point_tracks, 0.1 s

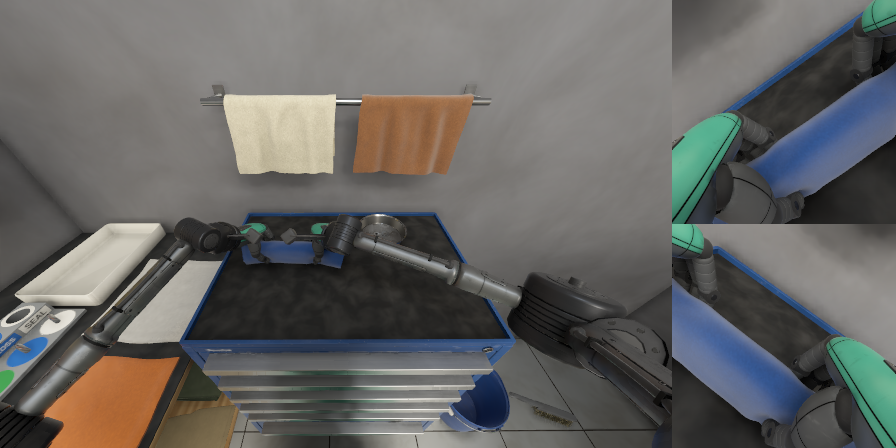R -57 83 627, -21 70 68, -18 -71 68, 16, tips 16 26 124, 20 59 125, 3 54 126, -12 49 122, -28 90 109. L -187 84 625, 21 71 68, -18 71 -68, 18, tips 15 -29 124, 21 -65 125, 4 -61 125, -13 -59 122, -28 -59 109. Base. Head 0 36. Camera 580, 0 -79 -61
0: (321.6, 222.6, 0.545)
1: (315.2, 258.0, 0.615)
2: (313.7, 247.8, 0.639)
3: (0.016, 0.026, 0.124)
4: (0.020, 0.059, 0.125)
5: (0.003, 0.054, 0.126)
6: (-0.012, 0.049, 0.122)
7: (-0.028, 0.090, 0.109)
10: (247.4, 222.5, 0.543)
11: (265.1, 258.6, 0.612)
12: (270.4, 247.6, 0.638)
13: (0.015, -0.029, 0.124)
14: (0.021, -0.065, 0.125)
15: (0.004, -0.061, 0.125)
16: (-0.013, -0.059, 0.122)
17: (-0.028, -0.059, 0.109)
base: (0.000, 0.000, 0.000)
head: (-0.001, 0.629)

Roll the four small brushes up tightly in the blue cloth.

0: (321.6, 223.2, 0.547)
1: (314.9, 256.4, 0.621)
2: (314.1, 250.5, 0.635)
3: (0.016, 0.037, 0.121)
4: (0.020, 0.053, 0.123)
5: (0.004, 0.048, 0.124)
7: (-0.028, 0.091, 0.109)
10: (247.5, 222.7, 0.545)
11: (266.2, 256.6, 0.617)
12: (269.5, 249.8, 0.634)
13: (0.016, -0.039, 0.121)
14: (0.020, -0.060, 0.124)
15: (0.005, -0.057, 0.124)
16: (-0.013, -0.058, 0.121)
head: (-0.003, 0.629)
